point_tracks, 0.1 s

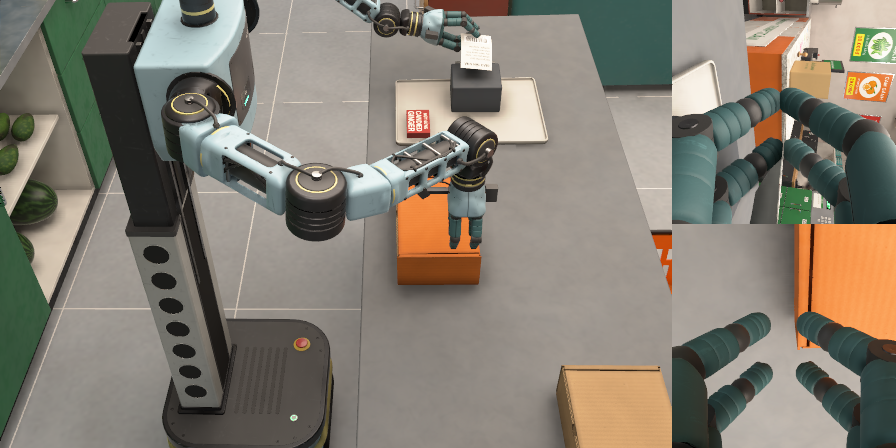R 236 23 1509, 5 73 69, 6 -69 72, 15, tips 18 -16 131, 19 16 131, -19 16 131, -19 -16 131. L 345 -478 2041, 99 14 2, 12 -72 -69, 0, tips 19 4 131, 19 -9 131, -19 -7 131, -19 6 131. Base. Camera 2070, -5 -73 -68
0: (466.2, 186.4, 1.427)
1: (462.8, 242.1, 1.496)
2: (461.8, 229.0, 1.521)
3: (0.018, -0.016, 0.131)
4: (0.019, 0.016, 0.131)
5: (-0.019, 0.016, 0.131)
6: (-0.019, -0.016, 0.131)
10: (425.5, 25.0, 2.038)
11: (473.7, 28.5, 2.034)
12: (471.8, 35.5, 2.048)
13: (0.019, 0.004, 0.131)
14: (0.019, -0.009, 0.131)
15: (-0.019, -0.007, 0.131)
16: (-0.019, 0.006, 0.131)
base: (0.000, 0.000, 0.000)

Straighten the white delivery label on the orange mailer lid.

0: (466.3, 186.4, 1.427)
1: (462.9, 242.3, 1.496)
2: (461.9, 228.9, 1.522)
6: (-0.019, -0.017, 0.131)
10: (425.2, 24.9, 2.038)
11: (473.5, 28.4, 2.034)
12: (471.6, 35.4, 2.048)
13: (0.019, 0.002, 0.130)
14: (0.019, -0.005, 0.129)
15: (-0.019, -0.003, 0.129)
16: (-0.019, 0.001, 0.129)
